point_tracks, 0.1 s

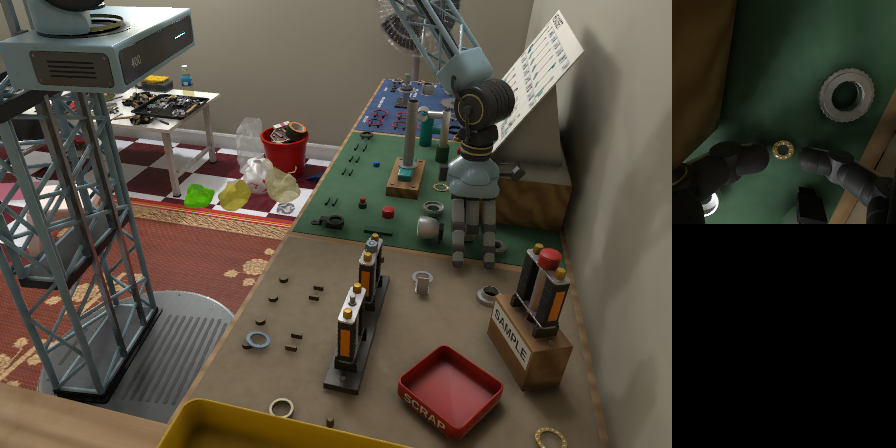R 267 15 1070, -1 84 54, -4 54 -84, 25, tips 0 -26 158, 30 120 161, 0 23 160, -30 124 157. Base. Camera 1359, 0 -84 -54
0: (469.9, 179.9, 1.005)
1: (459.4, 224.5, 1.089)
2: (462.9, 236.3, 1.051)
3: (0.000, -0.026, 0.158)
4: (0.030, 0.120, 0.161)
5: (0.000, 0.023, 0.160)
6: (-0.030, 0.124, 0.157)
base: (0.000, 0.000, 0.000)

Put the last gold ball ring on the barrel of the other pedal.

0: (469.3, 183.2, 1.009)
1: (459.1, 227.4, 1.092)
2: (462.6, 239.2, 1.054)
3: (0.000, -0.025, 0.158)
4: (0.030, 0.123, 0.158)
